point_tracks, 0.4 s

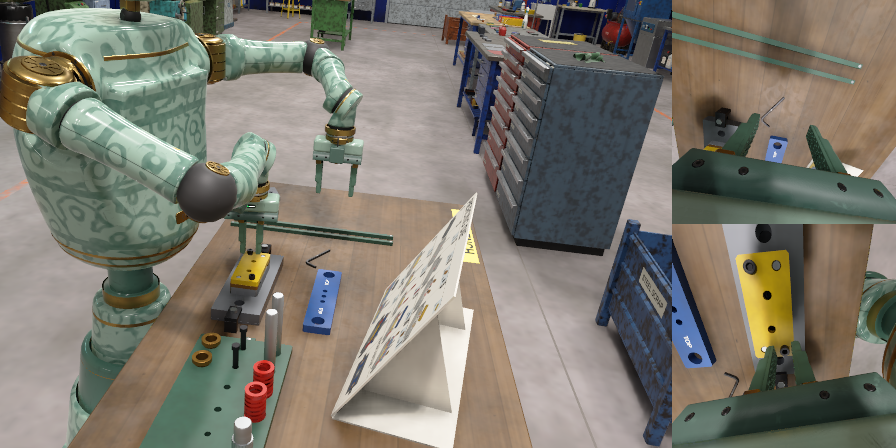R -184 50 1265, -9 91 41, -100 -6 -7, 22. L -3 -82 1381, -8 91 40, 99 12 -6, 66. Base. Camera 663, 9 -91 -42
0: (251.4, 194.7, 1.216)
1: (259.4, 246.8, 1.267)
2: (240.0, 245.6, 1.264)
10: (338.3, 138.8, 1.333)
11: (352.0, 190.2, 1.379)
12: (315.9, 186.1, 1.384)
base: (0.000, 0.000, 0.000)

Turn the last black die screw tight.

0: (251.0, 194.9, 1.216)
1: (256.3, 243.4, 1.281)
2: (242.5, 249.4, 1.250)
10: (338.3, 138.9, 1.333)
11: (351.9, 190.3, 1.379)
12: (315.9, 186.2, 1.384)
